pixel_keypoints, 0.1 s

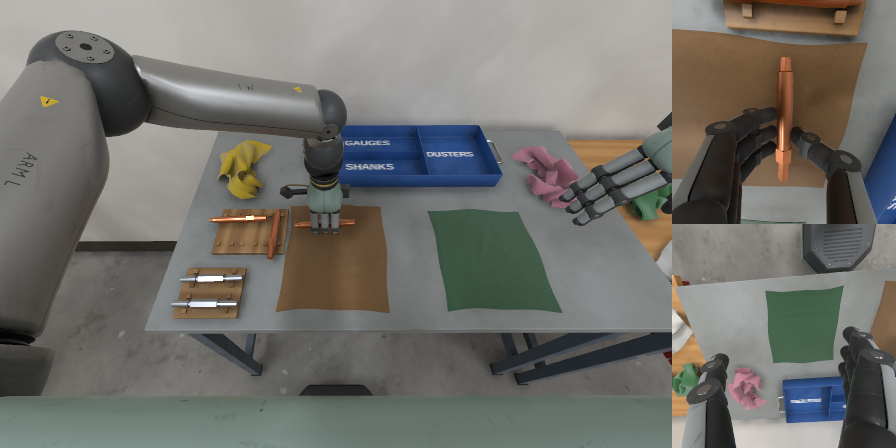R 443 -29 439, 0 58 81, -100 0 0, 126, tips 0 -75 145, 23 74 147, 0 74 147, -23 74 147. L -25 -5 717, 0 58 81, 2 -81 58, 12, tips 0 15 144, 23 -16 146, 0 -14 146, -23 -15 146. Base. Head 0 54. Camera 629, 0 -58 -81

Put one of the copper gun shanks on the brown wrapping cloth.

R862376499833471499739471499 L496455524497496516496506526t500484493i500509497m500508497r500512495 B500500500 E499500
